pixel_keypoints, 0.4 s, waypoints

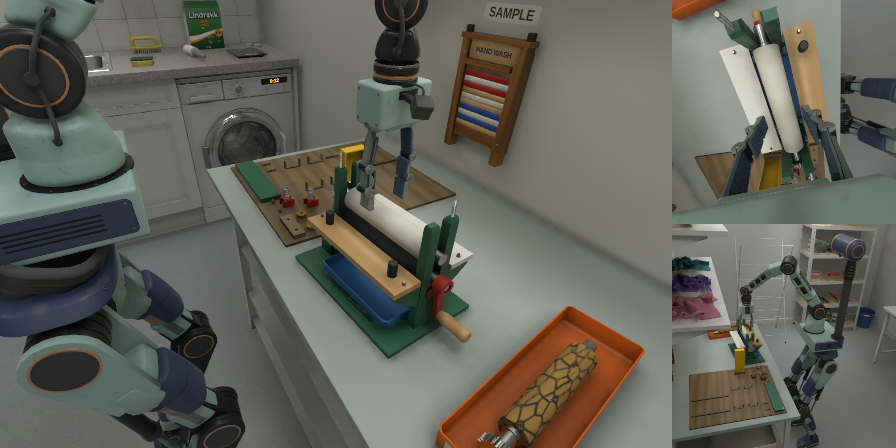R 83 -56 632, -1 83 56, -83 31 -47, 62. Base. Camera 519, 1 -83 -56

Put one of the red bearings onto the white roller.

R553273438560383438533396453 B500500500
